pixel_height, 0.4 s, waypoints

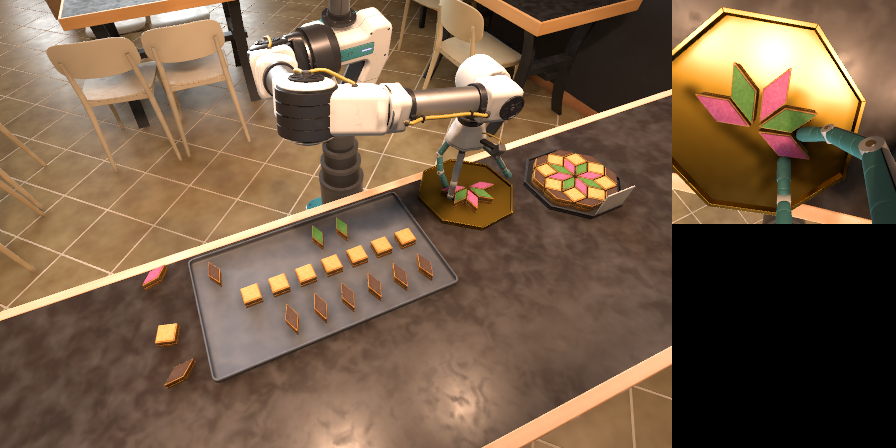R 266 696 691, 1 100 0, -99 0 -14, 107, tips 0 -138 177, 19 11 201, -17 10 200. Base. Camera 721, -3 77 64, 100 4 0

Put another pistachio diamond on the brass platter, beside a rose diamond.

R452188025500500500504t500501500i501501500m497502499 B500500500
